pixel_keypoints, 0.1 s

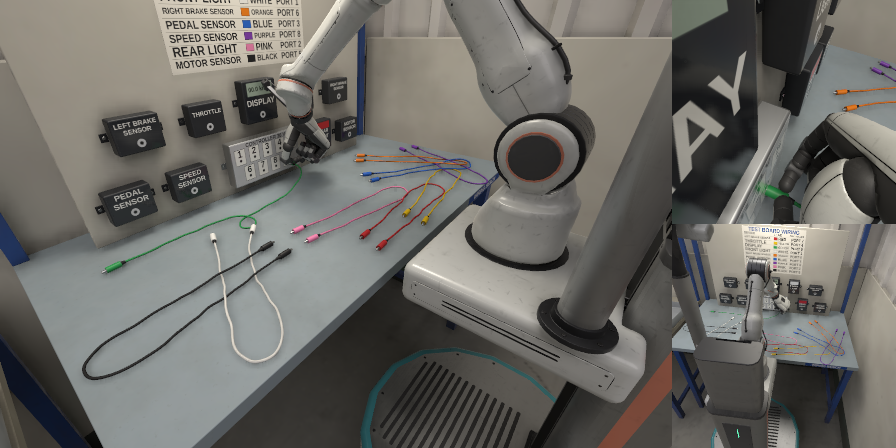R -139 -189 1041, -42 74 53, 60 -21 77, 0, tips 23 52 155, 26 79 158, 9 64 89, -14 61 79, -32 59 72. Base. Camera 422, -2 -86 -52

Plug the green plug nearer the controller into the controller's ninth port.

R470360500453410497459410504t500499500i500502500m500500500r500501500l501500501
